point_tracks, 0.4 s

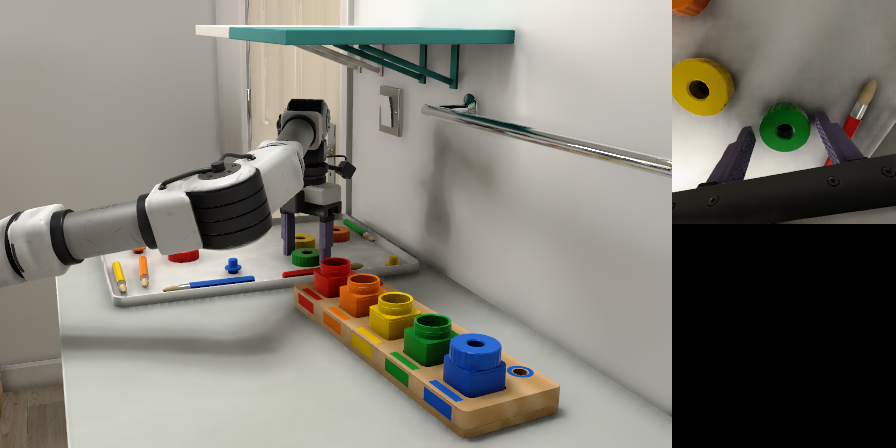R -49 48 1289, -1 97 26, 79 17 -59, 68. Base. Camera 402, 1 -97 -26
0: (306.0, 181.4, 1.259)
1: (286.1, 246.3, 1.316)
2: (326.3, 256.2, 1.263)
base: (0.000, 0.000, 0.000)

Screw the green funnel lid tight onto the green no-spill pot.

0: (306.0, 182.5, 1.258)
1: (290.5, 248.5, 1.309)
2: (321.6, 256.1, 1.269)
